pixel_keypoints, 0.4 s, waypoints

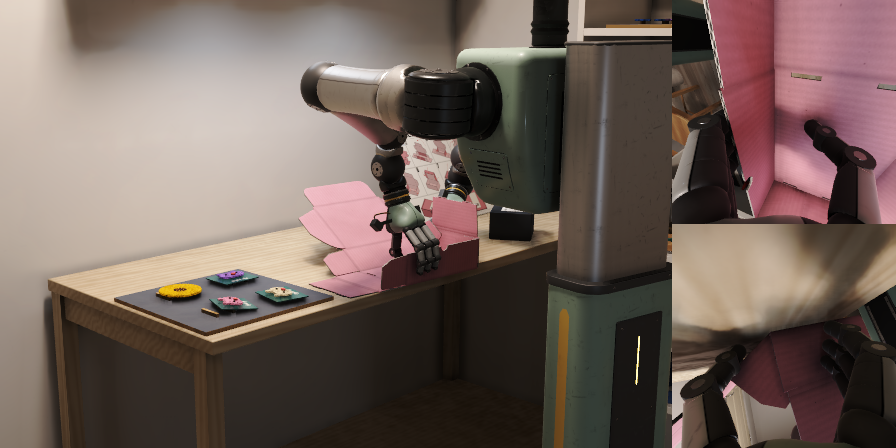R 253 48 2312, -33 75 -57, 81 -8 -59, 90, tips 0 -55 145, 23 53 146, 0 53 147, -23 52 147. L 180 96 2099, 27 96 2, -58 15 80, 48, tips 0 33 144, 23 -33 147, 0 -33 146, -23 -33 147. Base. Camera 563, -1 -98 -21

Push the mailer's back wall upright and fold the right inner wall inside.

R622475492586522487629518486t500500500i500500500m500500500r500499500 L563491502568572503591564498t500515502i500502499m500503499r500503500
